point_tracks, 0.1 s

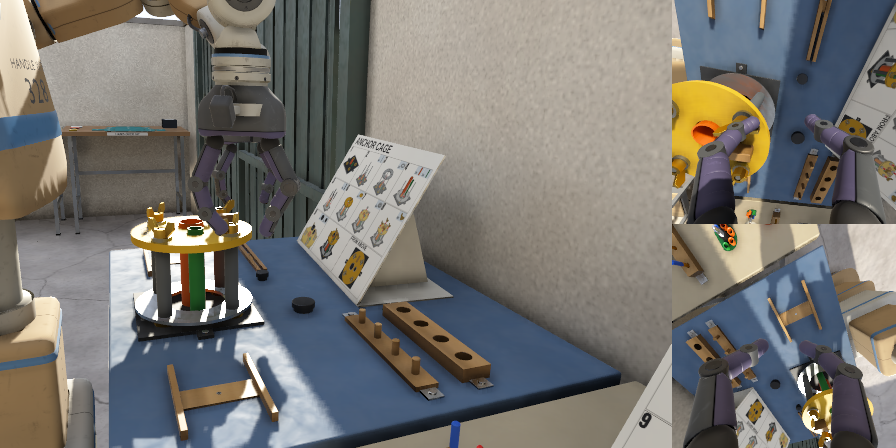R -102 -1 593, -3 97 24, -99 -5 10, 35, tips 0 -26 146, 0 26 146. L -160 -48 971, -4 97 24, 82 -11 56, 53, tips 0 33 146, 0 -37 147. Base. Camera 367, 3 -97 -24
0: (241.0, 111.1, 0.564)
1: (267.0, 223.3, 0.590)
2: (218.0, 220.7, 0.595)
3: (0.000, -0.026, 0.146)
4: (0.000, 0.026, 0.146)
10: (246.4, 129.1, 0.942)
11: (264.8, 194.7, 0.992)
12: (227.8, 198.0, 0.951)
13: (0.000, 0.033, 0.146)
14: (0.000, -0.037, 0.147)
base: (0.000, 0.000, 0.000)

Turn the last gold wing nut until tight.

0: (241.1, 111.2, 0.564)
1: (267.3, 223.5, 0.590)
2: (217.9, 220.8, 0.595)
4: (0.000, 0.025, 0.146)
10: (248.5, 130.7, 0.915)
11: (266.0, 198.0, 0.963)
12: (231.6, 201.4, 0.926)
14: (0.000, -0.030, 0.146)
